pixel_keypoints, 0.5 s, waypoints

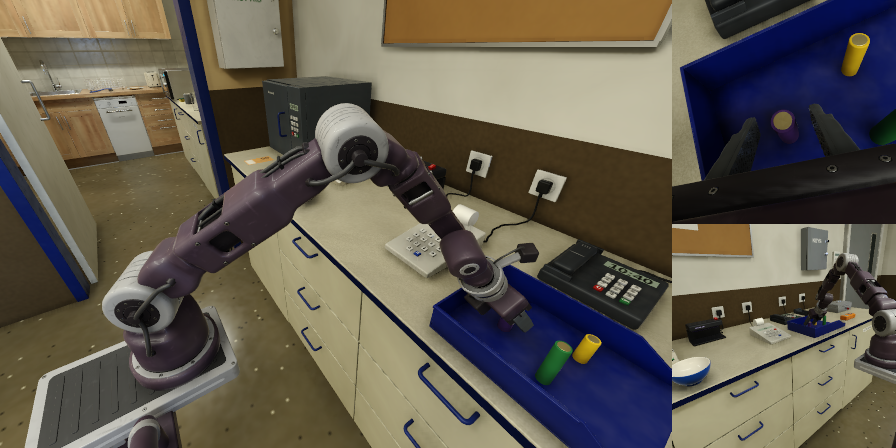R 353 178 583, 63 51 59, 34 49 -80, 60. Camera 509, 0 -85 -53

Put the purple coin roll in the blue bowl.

R653603517664623488679646544
